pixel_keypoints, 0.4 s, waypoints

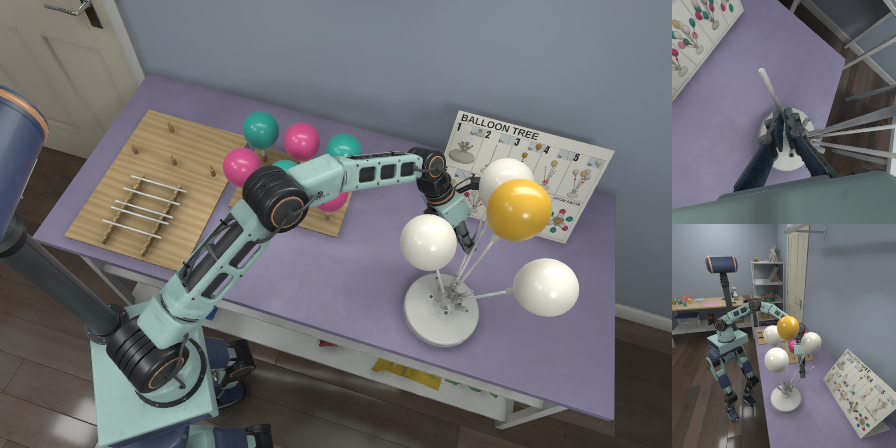R 323 53 1163, 49 64 59, 36 47 -80, 5. Base. Camera 1225, 5 -49 -87

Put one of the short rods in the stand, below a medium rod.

R609497509624540506627545511
